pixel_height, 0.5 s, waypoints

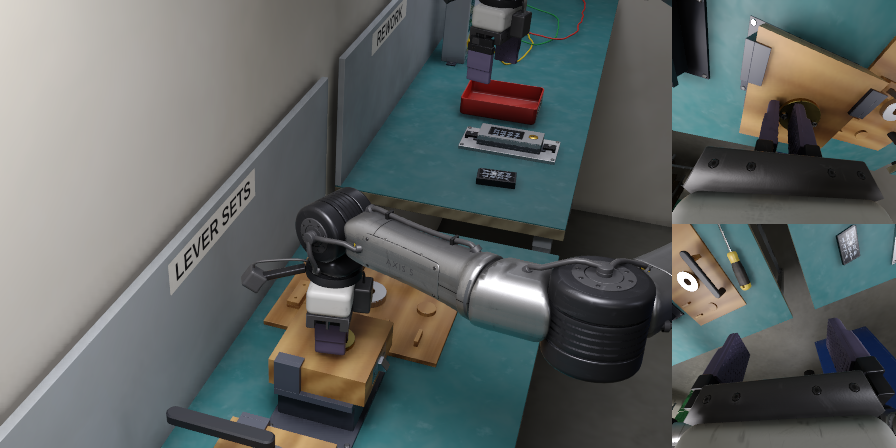R 269 547 1375, 0 100 0, 55 0 84, 94. L 15 742 909, 0 100 0, 16 0 99, 15. Camera 861, 1 53 85, 100 -3 0

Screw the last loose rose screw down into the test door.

L331337119500374500485
